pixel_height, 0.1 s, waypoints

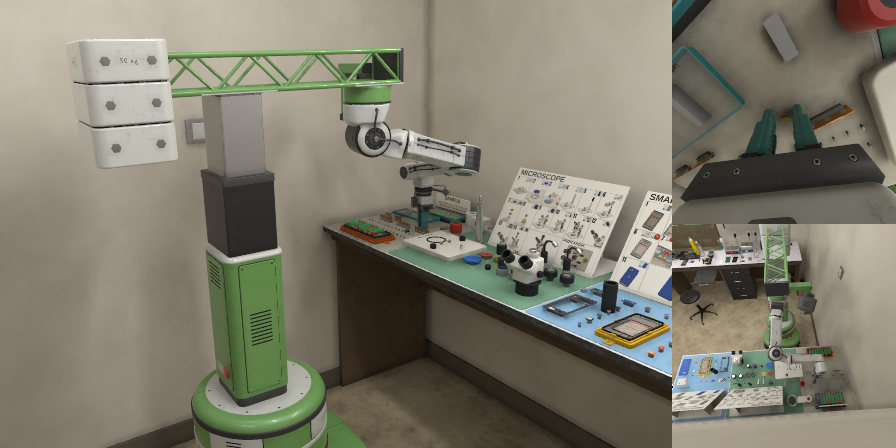R 326 651 2213, 0 100 0, 17 -1 -99, 26. Base. Camera 671, -1 28 96, 100 3 0

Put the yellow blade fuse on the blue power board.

R422224018 B500500500
